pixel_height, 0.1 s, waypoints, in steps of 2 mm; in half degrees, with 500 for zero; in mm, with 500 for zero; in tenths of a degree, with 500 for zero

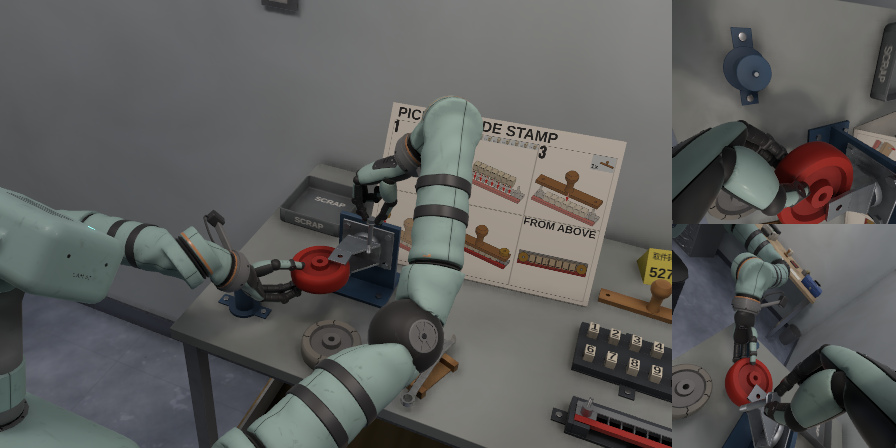R 74 597 816, 0 100 0, -90 0 44, 2, tips 13 29 104, 14 50 105, 6 37 53. L -40 733 832, 93 4 36, 8 -99 -8, 23, tips 17 -22 104, 16 -59 105, 4 -58 105. Base. Camera 1682, 2 60 80, 100 -3 0

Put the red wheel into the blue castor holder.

R372216542500501500498t500509497i501491497m500500501 L299274475502501504486t502468485i500526490m500513495 B499500500
